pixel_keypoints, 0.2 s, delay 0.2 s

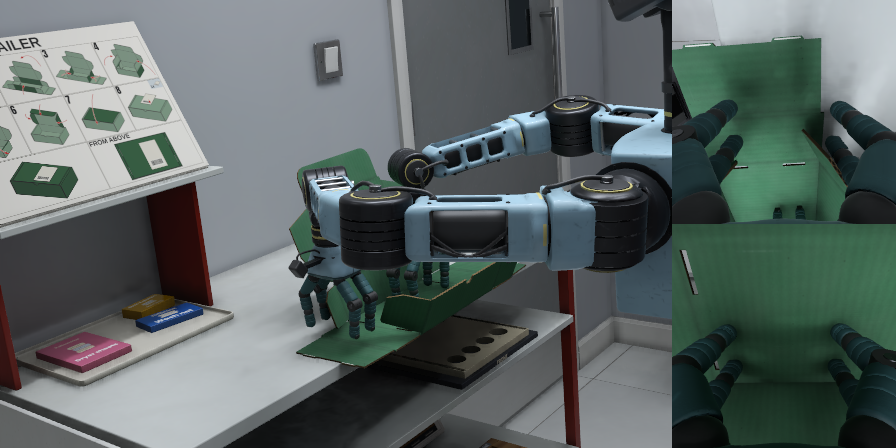R 154 116 1671, 11 96 25, -62 26 -74, 81, tips 19 -49 131, 19 48 131, -19 51 131, -19 -49 131. L 6 157 1497, 10 96 25, -73 -11 68, 79, tips 18 48 131, 19 -48 131, -19 -48 131, -19 49 131. Base. Camera 1412, -11 -96 -25

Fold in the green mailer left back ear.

R579508502600589503568617501t500498500i500503501m500498500r500500501 L533531514510625516565645516t500507500i500493500m500493500r500507500 B500500500
